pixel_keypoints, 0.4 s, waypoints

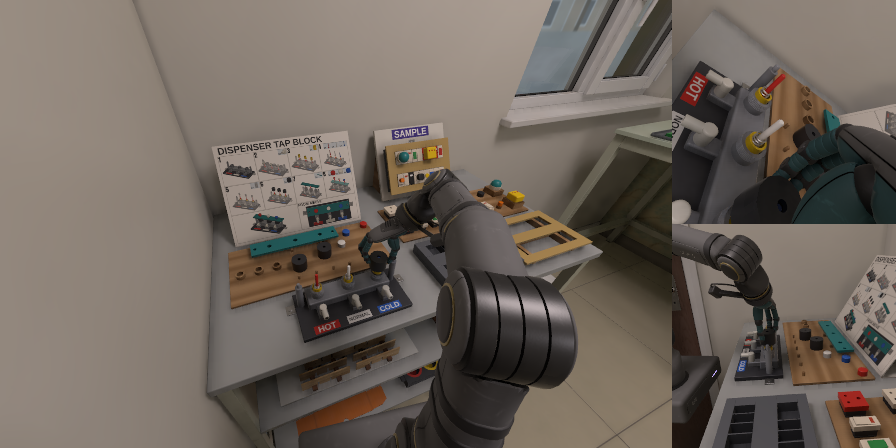R 100 83 603, -1 79 61, -100 -6 7, 36, tips 13 14 104, 18 62 105, 4 62 105. Camera 539, 0 -79 -62

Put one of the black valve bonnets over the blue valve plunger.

R546496513549556512532554511t501511498i500493499m500495499
